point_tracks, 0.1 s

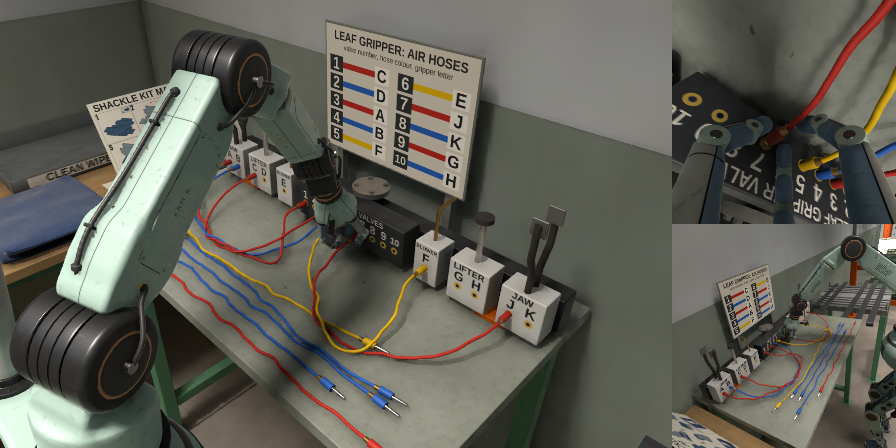R 29 31 1232, 29 62 73, -79 -28 55, 31, tips 0 -23 147, 21 12 147, -20 11 146. Base. Camera 752, 0 -84 -54
0: (332.4, 202.3, 1.144)
1: (357.2, 240.2, 1.218)
2: (339.1, 233.5, 1.246)
3: (0.000, -0.023, 0.147)
4: (0.021, 0.012, 0.147)
5: (-0.020, 0.011, 0.146)
base: (0.000, 0.000, 0.000)

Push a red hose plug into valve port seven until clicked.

0: (329.4, 205.2, 1.142)
1: (354.5, 239.8, 1.221)
2: (340.2, 234.7, 1.243)
3: (0.000, -0.017, 0.146)
4: (0.015, 0.009, 0.147)
5: (-0.016, 0.009, 0.147)
